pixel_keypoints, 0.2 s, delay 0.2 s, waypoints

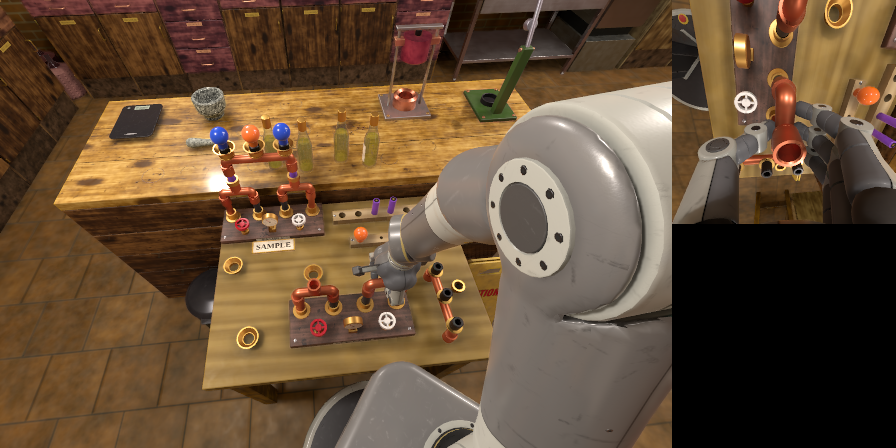R 135 149 792, -1 45 89, -14 -88 44, 19, tips 0 -22 175, 30 21 177, 0 21 178, -30 21 178. Base. Head 32 55. Camera 922, 0 -57 -82

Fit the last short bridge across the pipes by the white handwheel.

R559562505551592508549578500t500528487i500484495m500482493r500484495 B500500500 E499500
